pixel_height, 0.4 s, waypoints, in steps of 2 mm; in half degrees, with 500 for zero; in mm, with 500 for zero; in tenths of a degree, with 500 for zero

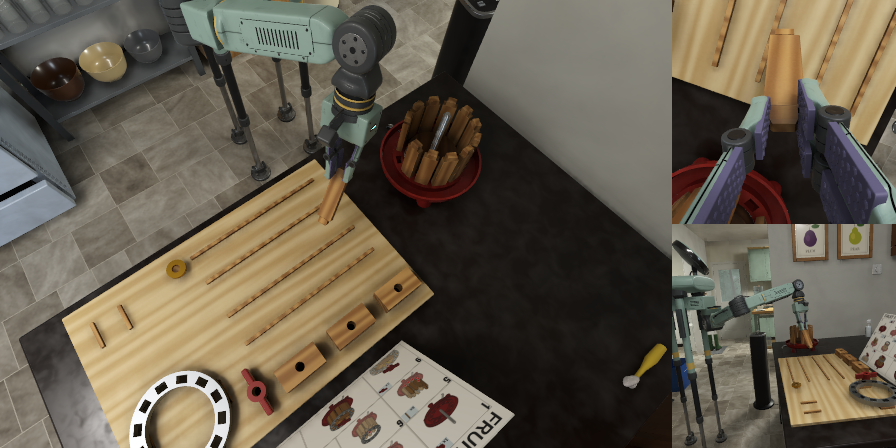R 12 584 374, -11 97 -21, -84 2 54, 19. Base. Camera 1551, 0 91 41, 100 0 0

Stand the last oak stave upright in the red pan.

R380128489534564461481 B500500500
